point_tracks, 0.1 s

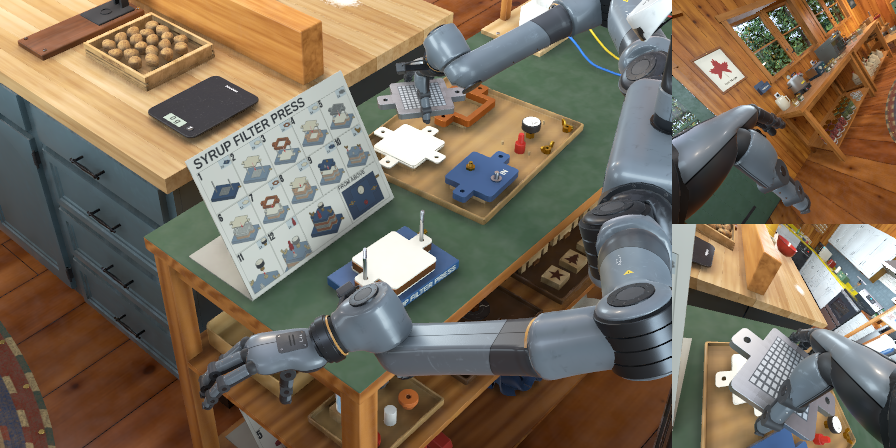R 184 -262 2022, 3 76 65, -17 -64 75, 96, tips 21 -13 122, 31 124 113, 6 120 117, -19 120 115. L -124 231 1313, -42 75 51, 89 22 40, 96, tips 17 13 122, 29 -106 123, 6 -107 125, -18 -107 121. Base. Camera 1294, -3 -76 -65
0: (422.6, 52.0, 1.943)
1: (427.2, 116.0, 1.978)
2: (414.5, 86.7, 2.065)
3: (0.021, -0.013, 0.122)
4: (0.031, 0.124, 0.113)
5: (0.006, 0.120, 0.117)
6: (-0.019, 0.120, 0.115)
10: (279.7, 329.5, 1.251)
11: (284.2, 395.2, 1.336)
12: (207.0, 382.6, 1.290)
13: (0.017, 0.013, 0.122)
14: (0.029, -0.106, 0.123)
15: (0.006, -0.107, 0.125)
16: (-0.018, -0.107, 0.121)
base: (0.000, 0.000, 0.000)

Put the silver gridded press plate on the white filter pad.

0: (420.3, 59.1, 1.900)
1: (429.7, 123.7, 1.936)
2: (408.1, 95.2, 2.020)
3: (0.017, 0.022, 0.127)
4: (0.030, 0.109, 0.120)
5: (0.007, 0.102, 0.121)
6: (-0.018, 0.105, 0.120)
10: (280.1, 330.0, 1.250)
11: (284.5, 395.7, 1.335)
12: (207.3, 383.1, 1.289)
